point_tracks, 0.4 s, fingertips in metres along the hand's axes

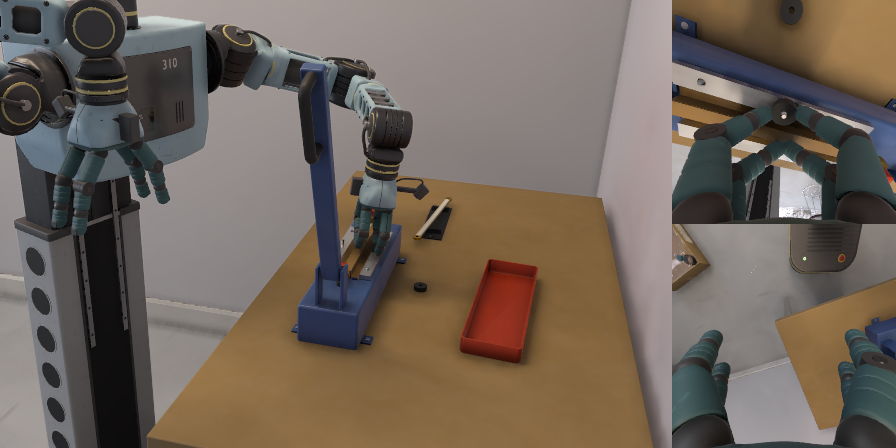R -280 -24 914, -3 92 38, 57 -30 77, 112, tips 19 -66 131, 19 66 131, -19 66 131, -19 -66 131. L 59 35 1344, -16 91 37, 7 39 -92, 19, tips 19 17 130, 19 -18 131, -19 -6 127, -19 5 127. Base. Camera 640, 3 -92 -38
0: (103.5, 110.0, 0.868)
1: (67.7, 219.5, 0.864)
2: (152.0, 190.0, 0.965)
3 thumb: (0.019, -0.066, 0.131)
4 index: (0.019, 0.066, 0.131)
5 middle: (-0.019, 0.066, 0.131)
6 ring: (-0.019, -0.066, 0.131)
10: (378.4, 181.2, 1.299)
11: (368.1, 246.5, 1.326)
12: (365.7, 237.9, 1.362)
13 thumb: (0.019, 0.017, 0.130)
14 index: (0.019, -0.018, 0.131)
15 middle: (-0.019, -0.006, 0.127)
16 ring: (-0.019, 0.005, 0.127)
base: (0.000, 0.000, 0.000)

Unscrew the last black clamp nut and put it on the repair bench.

10: (379.7, 181.3, 1.297)
11: (379.1, 246.5, 1.326)
12: (367.2, 244.0, 1.334)
13 thumb: (0.019, 0.003, 0.125)
14 index: (0.019, 0.005, 0.121)
15 middle: (-0.019, 0.004, 0.122)
16 ring: (-0.019, -0.004, 0.122)
